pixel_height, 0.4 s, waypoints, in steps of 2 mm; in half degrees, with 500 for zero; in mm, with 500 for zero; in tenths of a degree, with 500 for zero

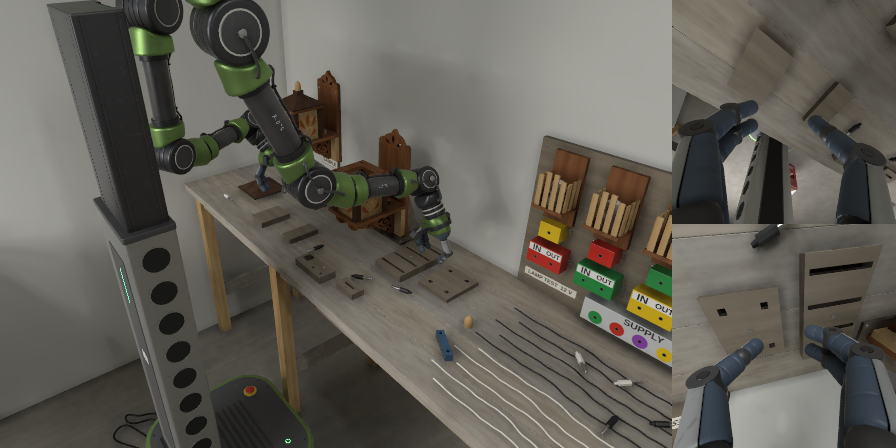R 260 807 1232, 3 97 26, -58 -19 79, 45, tips 0 -32 145, 12 31 146, -12 31 147. L -233 760 1592, 3 100 -1, 92 -3 -39, 55, tips 0 36 145, 12 -36 147, -12 -37 147. Base. Camera 1711, -1 50 87, 100 3 0

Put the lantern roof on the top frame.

R432251452500500500499t500500500i500500500m500500500 L260189437501437502498t500500500i500502500m500503500 B500500500
